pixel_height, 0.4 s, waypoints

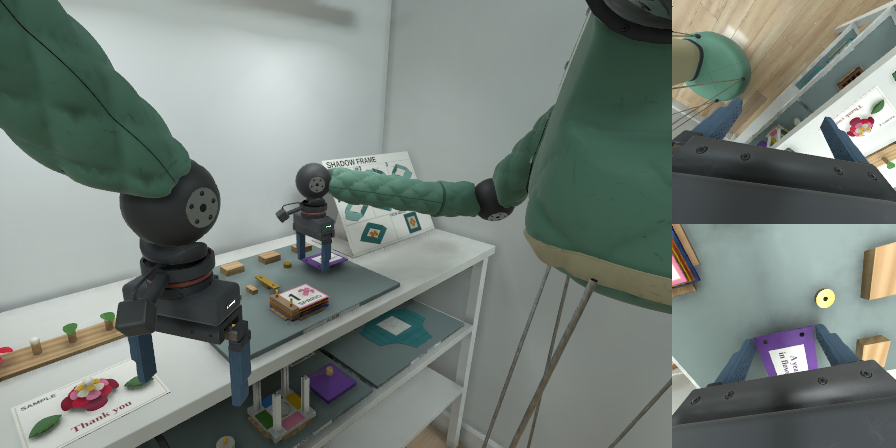R -48 401 925, 0 100 0, -69 0 73, 85. L -154 306 360, 0 100 1, -96 0 27, 110. Base. Camera 442, 1 31 95, 100 -3 0

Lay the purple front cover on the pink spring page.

R312258045500500500488 L191378136500500500500 B500500500
